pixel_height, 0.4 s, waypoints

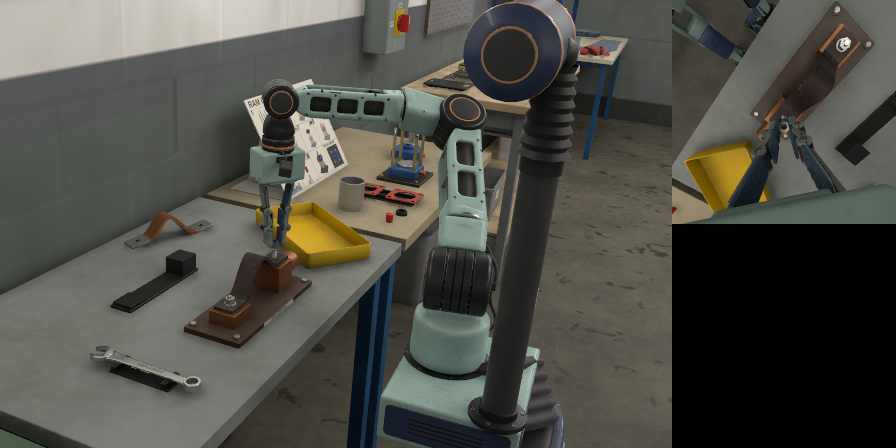R -87 578 1378, 0 100 0, -86 0 -50, 16. Base. Camera 704, 2 37 93, 100 -7 0

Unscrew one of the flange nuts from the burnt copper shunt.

R254229127500515500493 B500500500
